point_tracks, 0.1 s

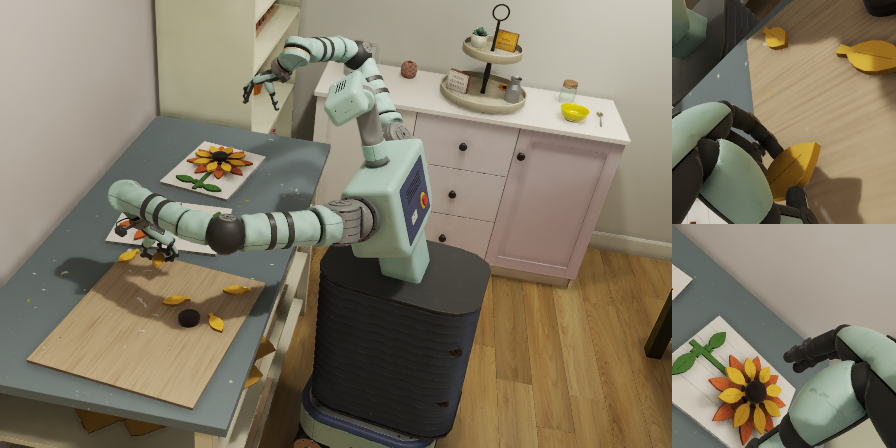R -220 -353 2052, -10 83 56, -94 -26 23, 81, tips 13 -10 103, 18 89 104, 3 90 105. L -456 94 1794, -26 80 54, -96 -15 -24, 16, tips 14 -19 90, 14 -59 92, 5 -37 54. Base. Camera 1173, 10 -82 -56
0: (261.6, 63.7, 1.985)
1: (275.8, 106.5, 2.040)
2: (244.6, 98.8, 2.063)
3: (0.013, -0.010, 0.103)
4: (0.018, 0.089, 0.104)
5: (0.003, 0.090, 0.105)
10: (163.1, 222.2, 1.729)
11: (150.0, 258.7, 1.789)
12: (164.5, 260.6, 1.798)
13: (0.014, -0.019, 0.090)
14: (0.014, -0.059, 0.092)
15: (0.005, -0.037, 0.054)
base: (0.000, 0.000, 0.000)

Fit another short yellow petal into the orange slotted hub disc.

10: (164.2, 212.4, 1.767)
11: (155.9, 249.1, 1.831)
12: (164.4, 249.2, 1.838)
13: (0.014, -0.022, 0.089)
14: (0.015, -0.054, 0.090)
